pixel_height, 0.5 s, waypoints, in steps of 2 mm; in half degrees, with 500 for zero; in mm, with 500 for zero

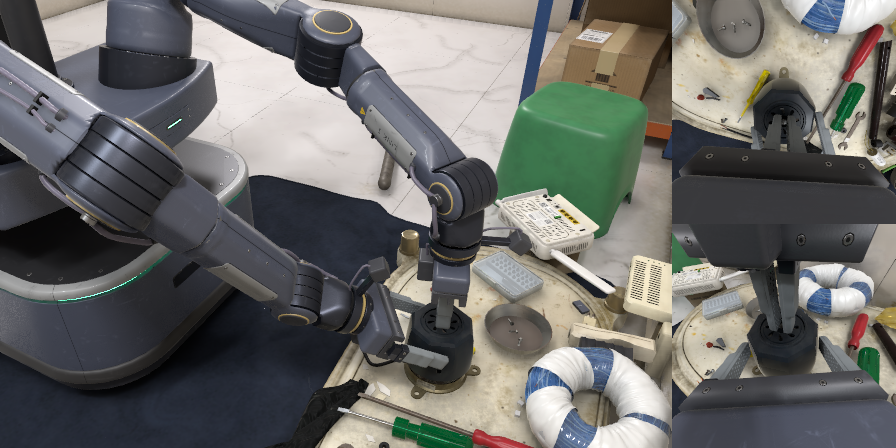R 138 647 622, 86 49 14, 16 0 -99, 99. L 159 614 624, 0 100 0, -17 0 -98, 8. Camera 790, 0 58 81, 100 0 0

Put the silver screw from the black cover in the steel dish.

R426334070500500501492 L447294108499501498492
